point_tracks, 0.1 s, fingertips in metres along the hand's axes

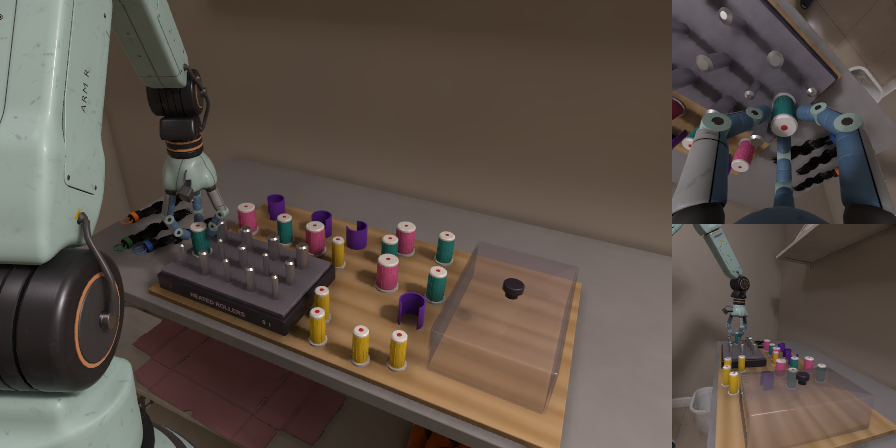R -256 7 893, 0 86 51, -95 -16 26, 34, tips 0 -25 146, 22 13 146, -22 13 146. Base. Camera 578, 0 -86 -51
0: (187.6, 167.3, 0.832)
1: (210.4, 229.0, 0.886)
2: (184.6, 224.3, 0.900)
3 thumb: (0.000, -0.025, 0.146)
4 index: (0.022, 0.013, 0.146)
5 middle: (-0.022, 0.013, 0.146)
base: (0.000, 0.000, 0.000)

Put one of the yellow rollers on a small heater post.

0: (190.6, 155.6, 0.822)
1: (214.0, 218.8, 0.876)
2: (187.0, 214.0, 0.891)
3 thumb: (0.000, -0.026, 0.146)
